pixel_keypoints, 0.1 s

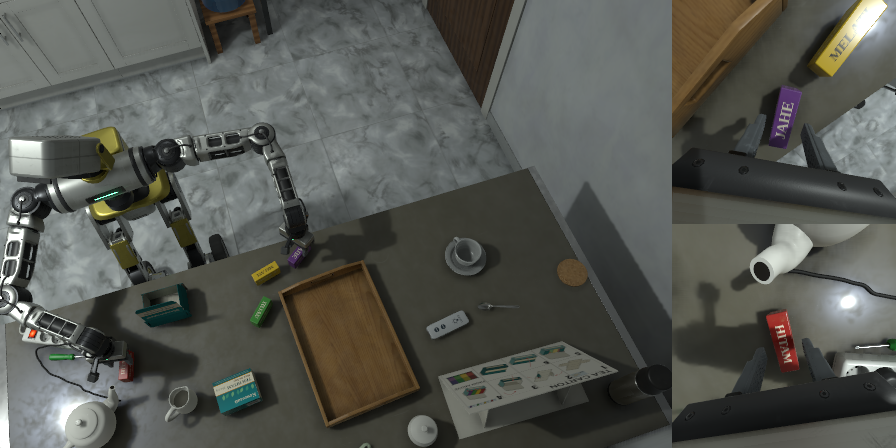R -681 436 1726, 6 51 86, -99 13 -1, 50. L -129 83 1873, -1 50 87, -82 -50 28, 50. Base. Camera 1784, -4 -44 -90

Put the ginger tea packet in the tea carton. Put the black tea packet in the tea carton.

R271688508298704508276708508 L460513508 B500500500
